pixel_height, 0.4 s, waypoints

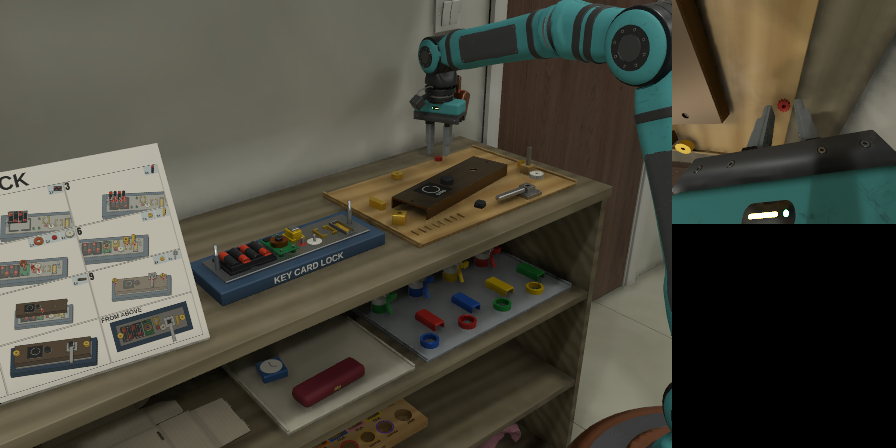R 223 556 1540, 0 100 -1, -86 0 52, 29. Base. Camera 592, -2 43 90, 100 4 0

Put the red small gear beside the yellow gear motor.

R437154023500500500497 B500500500
